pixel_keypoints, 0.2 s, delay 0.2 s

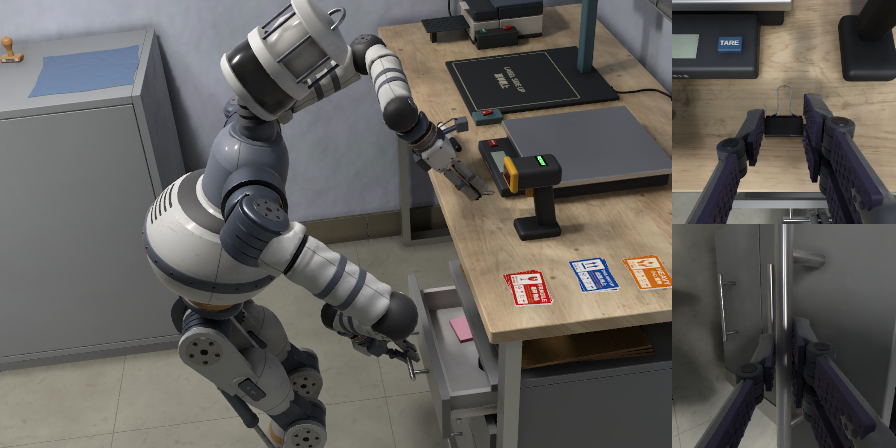R 160 291 1929, 68 45 58, 70 -63 -34, 11. L 284 -84 1794, 68 57 46, 10 55 -83, 31. Camera 1359, -9 -82 -56

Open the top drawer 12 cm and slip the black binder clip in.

R524665500550705502568685498 L598384499635441506634433492
